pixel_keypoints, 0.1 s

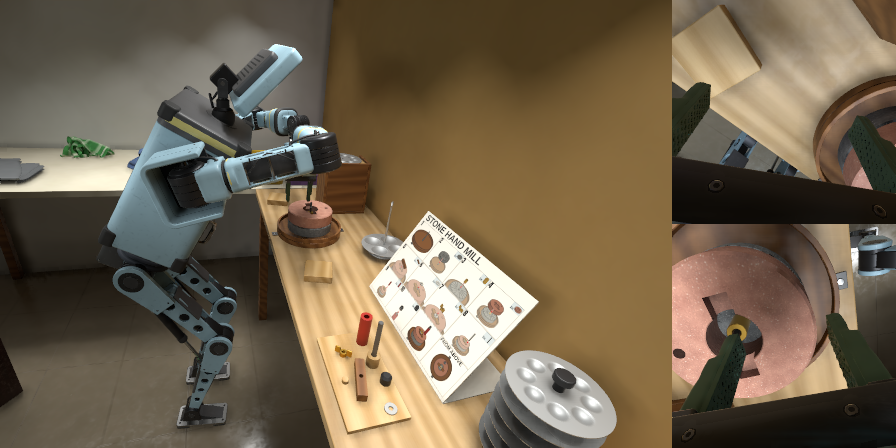R -140 -97 1304, -12 88 45, -95 2 -31, 65. L -174 -219 1518, -11 89 45, 74 37 -56, 110. Base. Camera 1476, 11 -89 -45

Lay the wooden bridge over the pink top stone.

R468416450477464454453464456 L460382499469430499449416499 B500500500
